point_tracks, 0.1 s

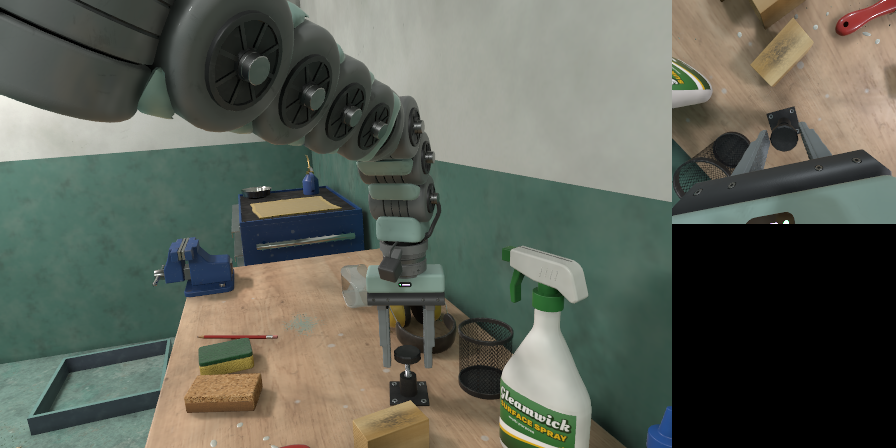R 111 206 686, 7 97 23, -99 3 16, 51. Base. Camera 434, -7 -97 -23
0: (404.1, 283.5, 0.658)
1: (429.8, 356.6, 0.681)
2: (383.6, 355.8, 0.692)
base: (0.000, 0.000, 0.000)

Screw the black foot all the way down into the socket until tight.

0: (403.9, 282.5, 0.658)
1: (428.2, 352.2, 0.691)
2: (384.1, 358.3, 0.682)
